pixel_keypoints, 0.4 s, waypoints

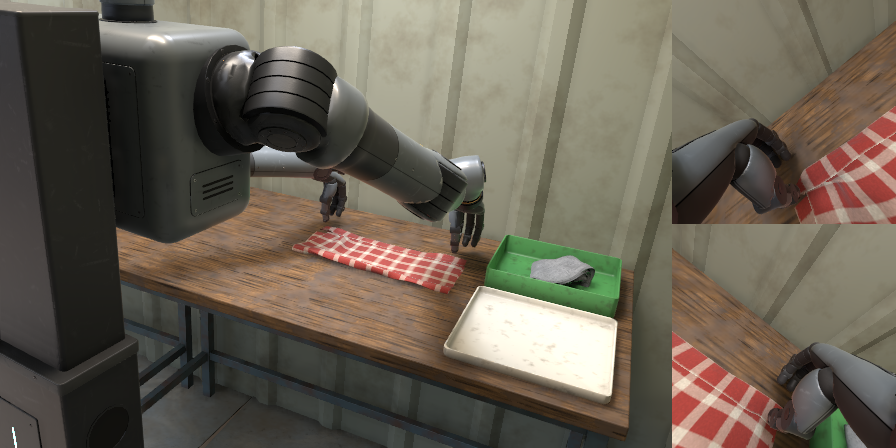R 282 43 1391, -7 93 37, 43 -30 85, 35, tips 17 21 123, 26 72 125, 6 73 125, -15 73 121. L -12 -28 1519, -6 93 36, -46 29 -84, 34, tips 17 -22 124, 26 -72 125, 6 -72 125, -15 -72 121. Base. Camera 587, 6 -93 -37

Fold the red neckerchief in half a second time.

R631423487619504485626493490t500499500i500500500m500500500r500500500 L498388488489462487501453491t500501500i500500500m500500500r500500500 B500500500
